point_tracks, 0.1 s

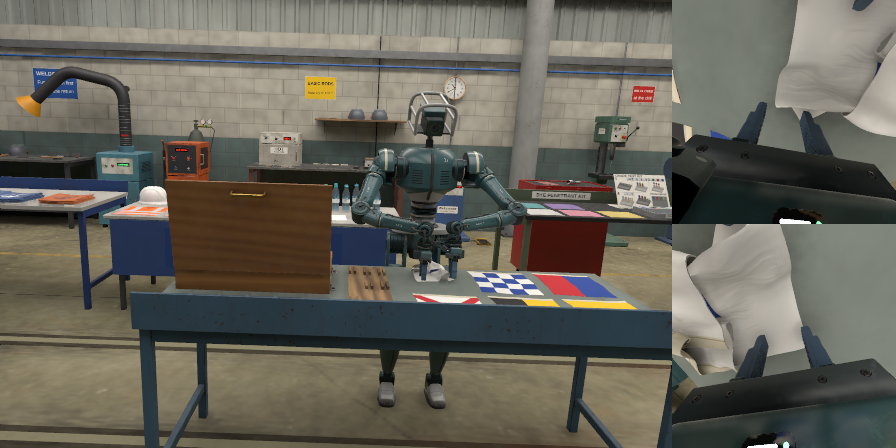R 381 228 2204, -3 98 21, -1 21 -98, 48. L 510 224 2193, -5 100 -2, 1 2 100, 48. Base. Camera 663, 3 -98 -20
0: (423.5, 248.4, 2.178)
1: (420.4, 272.4, 2.237)
2: (422.8, 277.2, 2.171)
10: (452.7, 246.9, 2.196)
11: (449.9, 273.7, 2.227)
12: (453.4, 274.9, 2.159)
base: (0.000, 0.000, 0.000)

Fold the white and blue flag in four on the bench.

0: (423.5, 248.9, 2.179)
1: (420.4, 272.8, 2.237)
2: (422.8, 277.6, 2.171)
10: (452.7, 247.3, 2.196)
11: (449.8, 274.1, 2.227)
12: (453.4, 275.4, 2.160)
